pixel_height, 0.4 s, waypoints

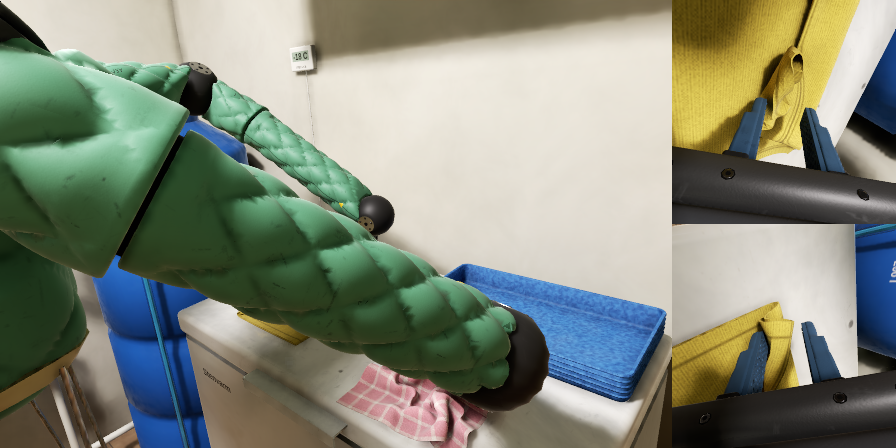R -240 469 937, -45 79 43, -56 -62 55, 34. L -36 466 1053, -44 79 43, -57 -61 55, 34. Base. Camera 504, -3 31 95, 100 10 0

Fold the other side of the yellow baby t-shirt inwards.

R255288080492500491500 L346257083490500491500 B500500500
